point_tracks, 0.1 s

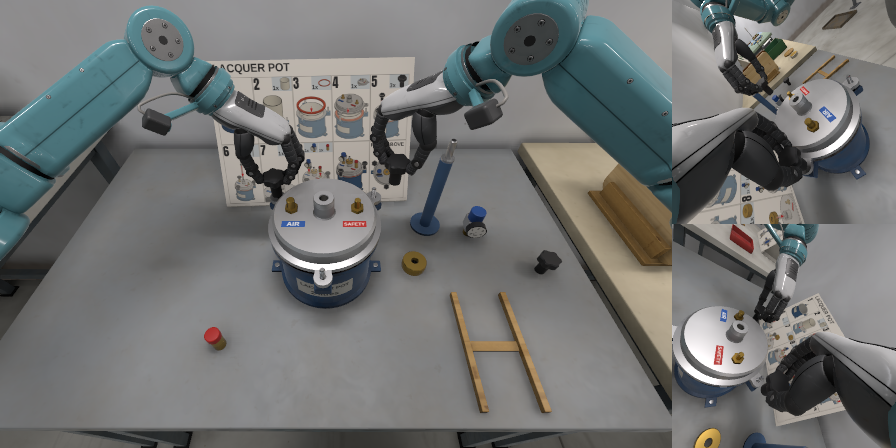R 94 -96 462, 0 65 76, -78 -48 41, 29, tips 15 24 124, 21 68 125, 4 68 125. L -103 -80 504, 0 65 76, -100 6 -5, 28, tips 16 -25 124, 21 -69 125, 5 -67 126. Base. Head 0 50. Camera 1282, 0 -64 -77
0: (412.2, 79.6, 0.370)
1: (411.2, 165.9, 0.452)
2: (383.5, 153.2, 0.472)
3: (0.015, 0.024, 0.124)
4: (0.021, 0.068, 0.125)
5: (0.004, 0.068, 0.125)
10: (258.4, 106.4, 0.413)
11: (257.6, 175.5, 0.503)
12: (287.0, 173.9, 0.506)
13: (0.016, -0.025, 0.124)
14: (0.021, -0.069, 0.125)
15: (0.005, -0.067, 0.126)
base: (0.000, 0.000, 0.000)
head: (-0.002, 0.873)

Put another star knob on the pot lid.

0: (392.3, 77.2, 0.381)
1: (389.7, 159.7, 0.466)
2: (371.7, 150.8, 0.480)
3: (0.017, 0.040, 0.120)
4: (0.020, 0.057, 0.122)
5: (0.004, 0.063, 0.123)
10: (258.1, 107.2, 0.414)
11: (261.8, 175.8, 0.504)
12: (282.0, 174.7, 0.506)
13: (0.016, -0.042, 0.120)
14: (0.021, -0.056, 0.122)
15: (0.005, -0.060, 0.124)
